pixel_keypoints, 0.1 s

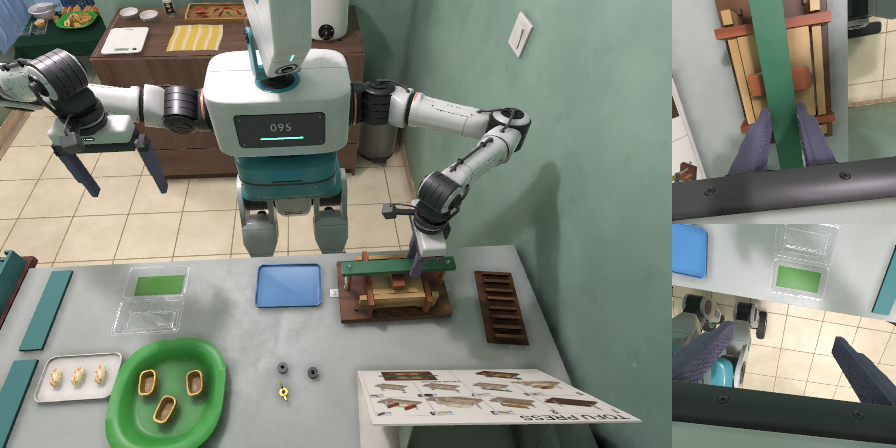R -433 -76 794, -2 59 80, -100 6 -7, 128. L 185 96 900, -2 59 80, -7 -80 59, 31. Base. Camera 1712, 2 -59 -80

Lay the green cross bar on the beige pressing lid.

R266379500 L586521512574557501577568521 B500500500
